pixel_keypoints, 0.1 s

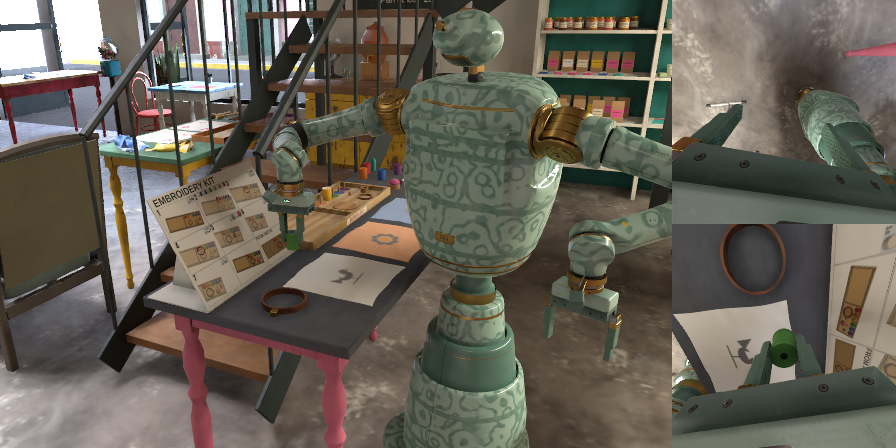R -112 35 1515, 1 94 34, -94 -11 32, 32. L 478 233 1163, 2 94 35, -70 -24 67, 110. Base. Camera 1520, -2 -94 -35

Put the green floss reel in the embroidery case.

R454443531463509532448507530 L746593500708657500772693500 B500500500
